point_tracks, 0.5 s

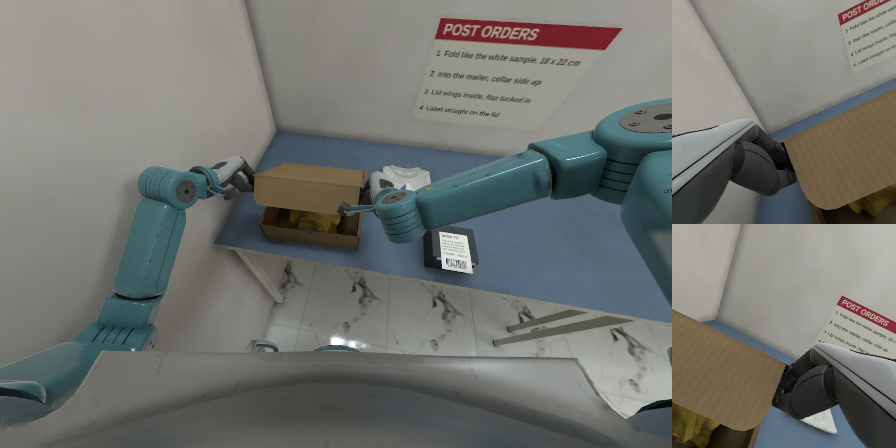R 73 -62 575, -23 26 94, 28 -91 32, 0, tips 14 42 123, 22 51 125, 4 50 125. L -215 -100 600, 32 33 89, 0 94 -35, 0, tips 14 -41 123, 21 -50 126, 4 -50 125. Base. Camera 620, 0 -56 -83
0: (384.1, 178.1, 0.463)
1: (362.6, 202.3, 0.572)
2: (364.4, 195.5, 0.578)
3: (0.014, 0.042, 0.123)
4: (0.022, 0.051, 0.125)
5: (0.004, 0.050, 0.125)
10: (220.1, 159.9, 0.494)
11: (254.4, 189.2, 0.597)
12: (255.3, 182.6, 0.604)
13: (0.014, -0.041, 0.123)
14: (0.021, -0.050, 0.126)
15: (0.004, -0.050, 0.125)
base: (0.000, 0.000, 0.000)

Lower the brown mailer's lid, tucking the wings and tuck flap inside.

0: (383.7, 181.3, 0.469)
1: (362.2, 205.3, 0.578)
2: (364.0, 198.6, 0.584)
3: (0.014, 0.044, 0.123)
4: (0.022, 0.048, 0.124)
10: (221.7, 163.2, 0.500)
11: (254.9, 192.6, 0.602)
12: (256.0, 186.1, 0.609)
13: (0.015, -0.044, 0.123)
14: (0.021, -0.048, 0.125)
